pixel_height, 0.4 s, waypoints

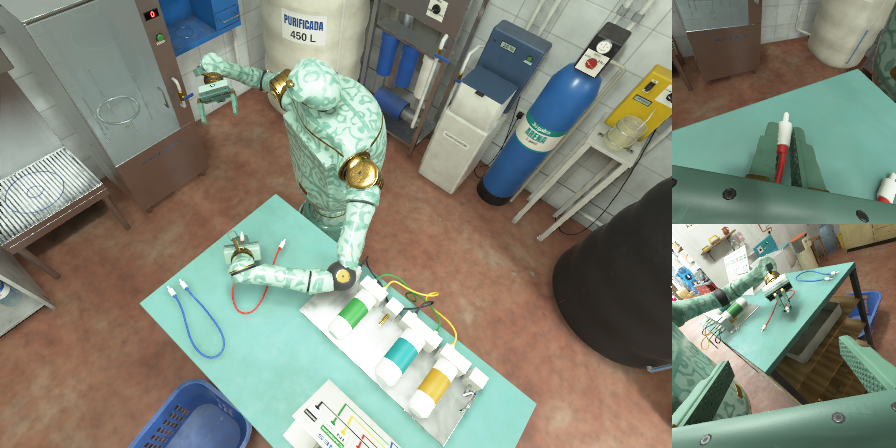R -330 969 1020, 24 31 -92, -94 29 -15, 110. L -218 1136 611, -18 57 80, 98 2 20, 14. Base. Camera 1186, 8 85 52, 100 -9 0

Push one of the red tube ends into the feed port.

R219115217 L281239099519471511486 B500500500
